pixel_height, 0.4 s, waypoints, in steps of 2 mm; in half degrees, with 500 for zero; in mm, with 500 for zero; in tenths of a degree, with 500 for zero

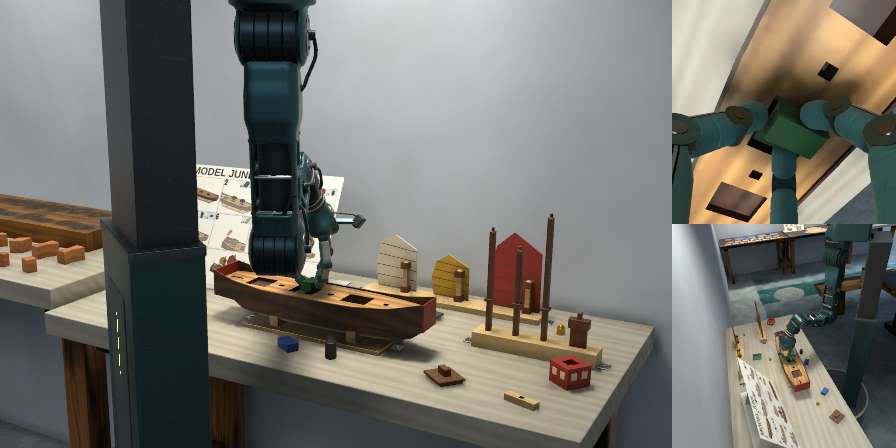R -43 527 1700, 0 100 1, -51 0 -86, 27, tips 0 -22 152, 19 11 152, -19 11 153. Base. Camera 1377, 0 24 97, 100 0 0

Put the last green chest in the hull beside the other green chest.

R313283419500499499486t500501500i495497498m505497499 B500500500
